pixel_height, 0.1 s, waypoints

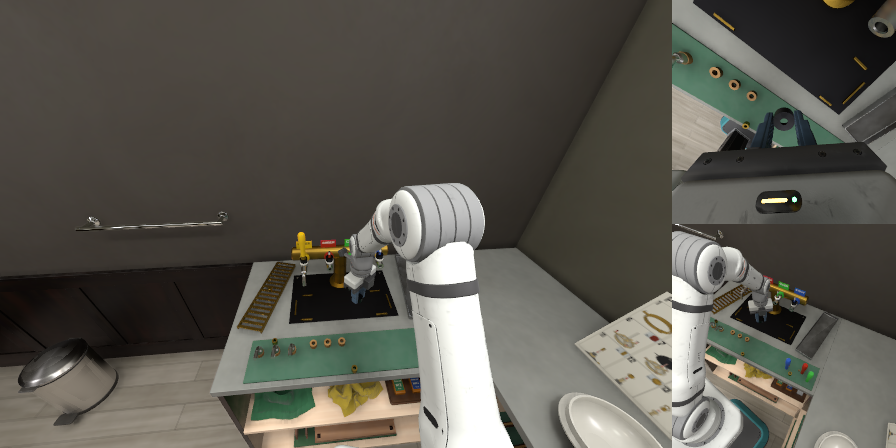R 78 627 529, -1 100 0, 70 0 72, 29. Base. Camera 806, 0 53 85, 100 0 0

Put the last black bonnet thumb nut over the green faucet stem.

R356260257501400500472 B500500500
